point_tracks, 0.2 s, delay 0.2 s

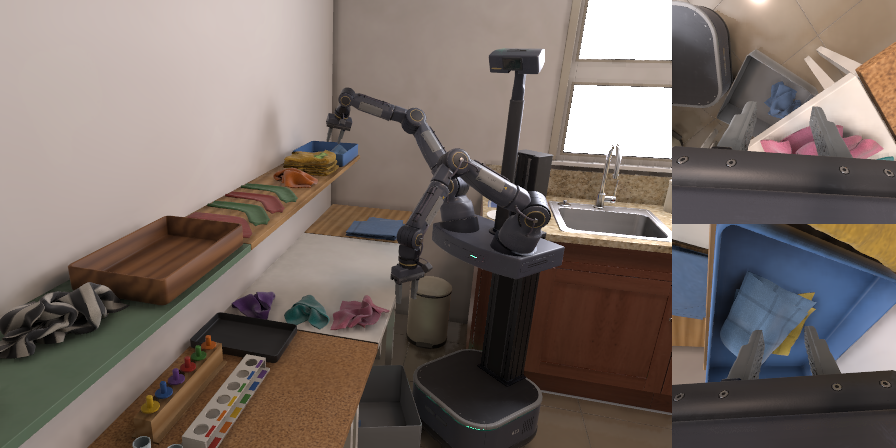R -11 -394 2306, -27 73 63, -96 -14 -24, 42. L 243 254 1706, -1 95 33, -86 16 -49, 55. Base. Camera 1670, 1 -94 -33
0: (339.6, 116.6, 2.230)
1: (338.9, 139.9, 2.313)
2: (326.3, 137.5, 2.298)
10: (407.2, 264.5, 1.666)
11: (396.5, 298.9, 1.687)
12: (413.5, 293.9, 1.724)
base: (0.000, 0.000, 0.000)

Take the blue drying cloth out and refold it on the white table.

0: (338.5, 119.1, 2.232)
1: (340.5, 143.0, 2.310)
2: (328.6, 140.1, 2.313)
10: (407.3, 264.5, 1.666)
11: (396.6, 298.8, 1.687)
12: (413.6, 293.8, 1.724)
base: (0.000, 0.000, 0.001)
